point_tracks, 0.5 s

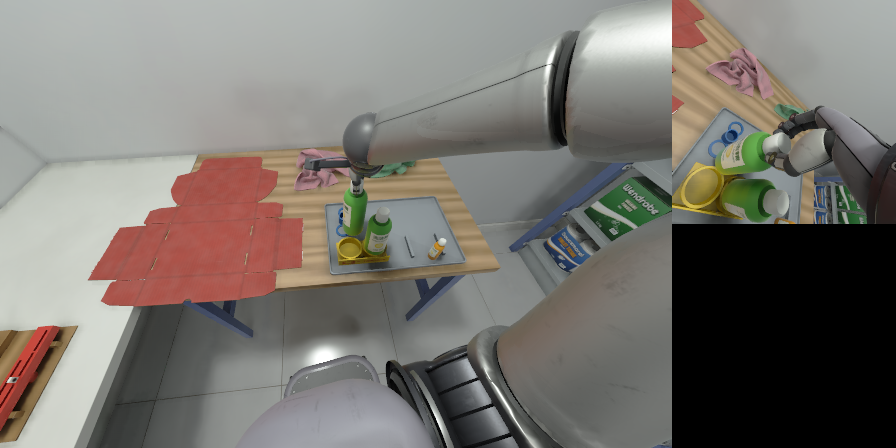R 48 -87 504, 0 59 81, 17 -80 58, 21, tips 12 22 104, 21 55 105, 6 55 105, -8 36 47. Base. Camera 573, 0 -59 -81
0: (361.4, 136.0, 0.407)
1: (355.1, 190.6, 0.492)
2: (357.3, 178.0, 0.516)
3: (0.012, 0.022, 0.104)
4: (0.021, 0.055, 0.105)
5: (0.006, 0.055, 0.105)
6: (-0.008, 0.036, 0.047)
base: (0.000, 0.000, 0.000)

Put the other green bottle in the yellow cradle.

0: (356.5, 138.9, 0.397)
1: (354.0, 191.6, 0.487)
2: (350.4, 183.5, 0.502)
3: (0.016, 0.050, 0.092)
4: (0.018, 0.039, 0.100)
5: (0.005, 0.041, 0.099)
